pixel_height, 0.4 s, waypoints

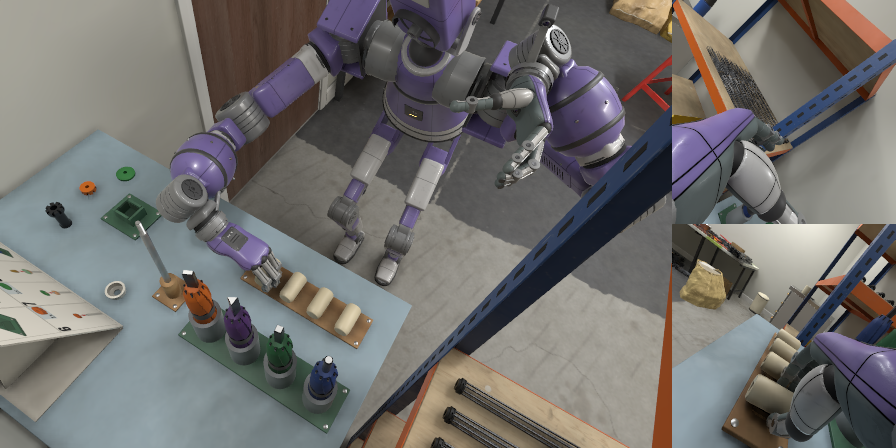R -70 778 393, 27 95 -15, 83 -31 -47, 30, tips 15 26 124, 21 70 125, 4 71 125, -12 68 122. L 235 379 409, -89 9 -46, -46 -9 88, 96, tips 15 12 123, 21 -106 124, 4 -106 125, -13 -107 122. Camera 801, 8 83 56, 100 -10 0

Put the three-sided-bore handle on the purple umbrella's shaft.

R263271029499502503482t501516496i499490498m500493498r500496500 L482136422
